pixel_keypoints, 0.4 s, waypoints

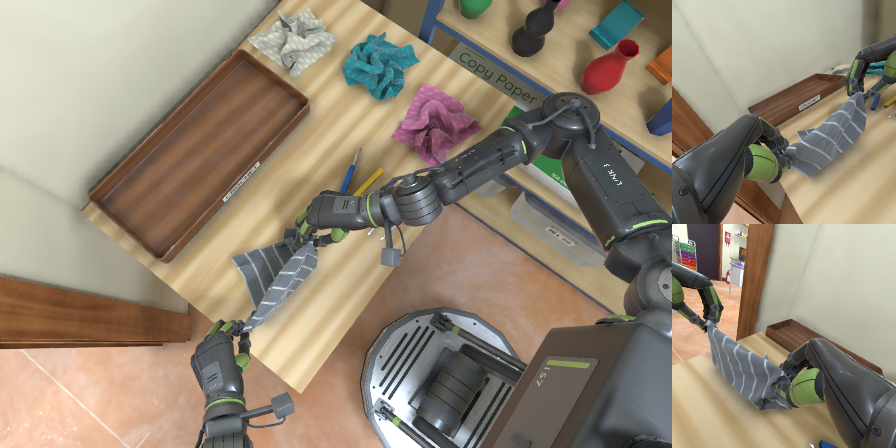R -43 33 841, -37 49 79, -91 -36 -20, 0, tips 16 43 122, 21 56 125, 4 54 124, -12 51 122, -28 53 109. L -163 193 800, 16 -17 97, 56 83 6, 0, tips 16 -44 122, 21 -57 125, 4 -54 124, -12 -52 122, -27 -54 109. Base. Camera 933, 1 -25 -97

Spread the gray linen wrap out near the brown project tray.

R515499527496548524486543525t501508497i499493498m500499500r500500500l500501500 L399730530428687525421675526t501492497i499506497m500501499r500499500l500500500 B500500500
